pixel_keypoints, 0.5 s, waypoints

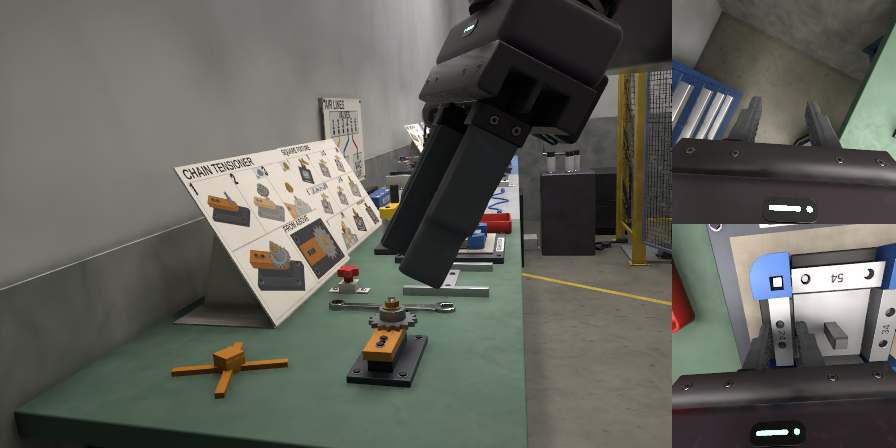R 285 13 1325, 16 97 17, -30 21 -93, 27. L 42 10 286, -43 89 14, -7 -18 98, 48. Base. Camera 319, -8 -98 -18

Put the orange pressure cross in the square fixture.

R607407486614479485614483489 L686202505566507504594549505 B500500500
